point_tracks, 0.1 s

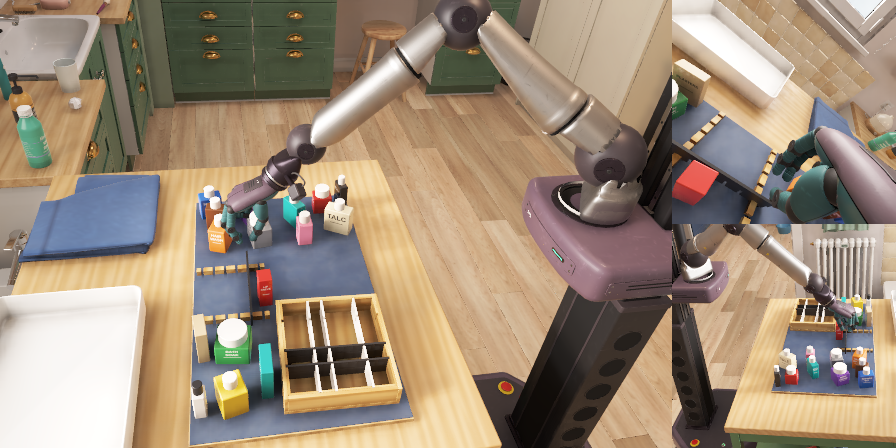R -184 24 1158, -10 78 62, -98 3 -20, 13, tips 15 33 124, 24 60 125, 6 61 125, -10 40 66, -22 39 59. Base. Camera 872, 6 -78 -63
0: (245.1, 186.7, 1.084)
1: (253.0, 234.6, 1.161)
2: (236.9, 235.1, 1.154)
3: (0.015, 0.033, 0.124)
4: (0.024, 0.060, 0.125)
5: (0.006, 0.061, 0.125)
6: (-0.010, 0.040, 0.066)
7: (-0.022, 0.039, 0.059)
base: (0.000, 0.000, 0.000)

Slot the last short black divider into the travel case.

0: (245.4, 192.6, 1.092)
1: (253.2, 239.6, 1.169)
2: (237.3, 240.2, 1.163)
3: (0.015, 0.034, 0.124)
7: (-0.021, 0.039, 0.059)
